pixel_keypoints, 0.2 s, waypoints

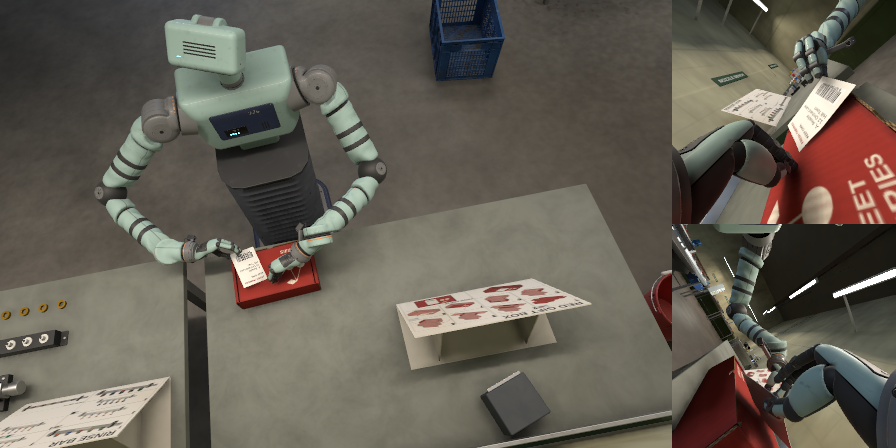R -304 92 1301, 84 38 40, 55 -51 -66, 21, tips 14 20 105, 18 54 106, 4 53 105. L -182 161 1295, -27 62 74, 79 -29 53, 0, tips 9 -40 101, 17 -36 103, 4 -43 105. Base. Camera 2096, -9 -43 -90

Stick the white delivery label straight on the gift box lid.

R348514488384540486388532491t500502500i500500500m500500500 L446545501442576501436579501t505483492i500511494m500510495 B500500500
